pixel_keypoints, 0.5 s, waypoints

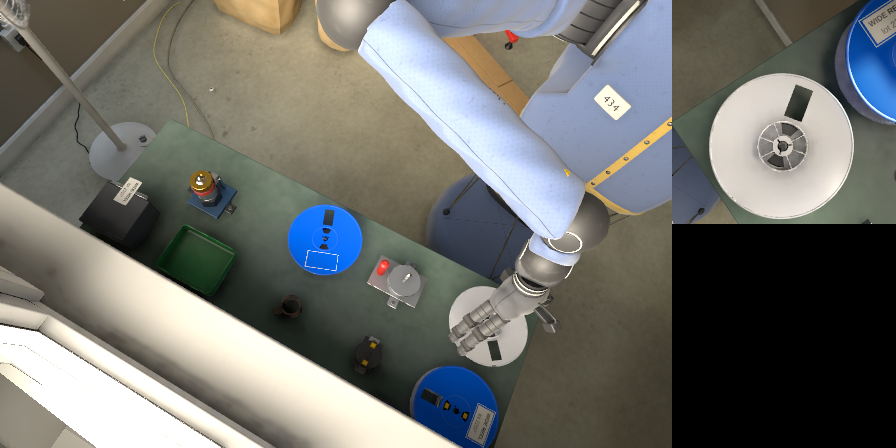R 349 208 865, 5 58 81, -91 36 -20, 152, tips 0 -110 165, 15 108 166, -15 108 166. Base. Camera 1742, 4 -36 -93

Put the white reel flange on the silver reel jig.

R665614577682626567619673569t500501501i500501500m500501500 B500500500
